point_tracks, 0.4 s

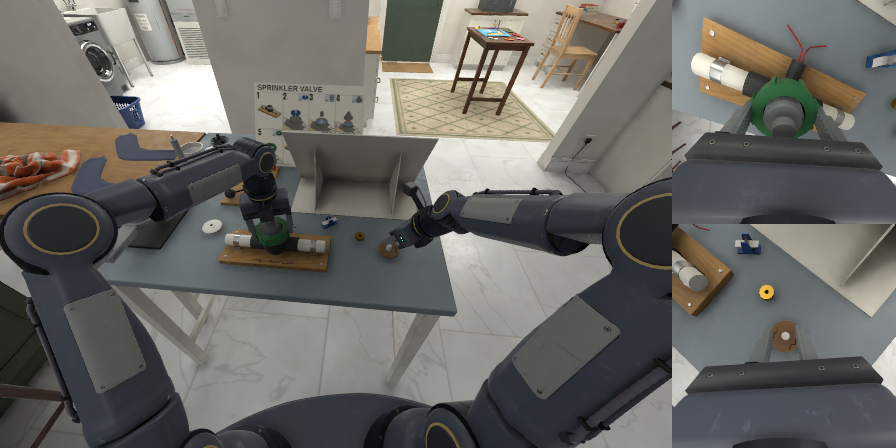R 153 34 711, -36 26 90, 78 -45 44, 33. L -169 18 702, 1 70 72, 98 -16 14, 83. Base. Head -6 46. Camera 605, 0 -70 -72
0: (420.6, 224.6, 0.604)
1: (385.0, 240.5, 0.700)
2: (398.4, 231.2, 0.723)
10: (262.5, 195.1, 0.615)
11: (291.0, 226.8, 0.709)
12: (251.8, 233.0, 0.694)
base: (0.000, 0.000, 0.000)
head: (-0.099, 0.799)

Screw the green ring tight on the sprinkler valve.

0: (420.7, 224.7, 0.604)
1: (385.0, 240.5, 0.700)
2: (398.4, 231.2, 0.723)
10: (262.7, 194.7, 0.616)
11: (294.3, 226.1, 0.711)
12: (247.9, 233.1, 0.693)
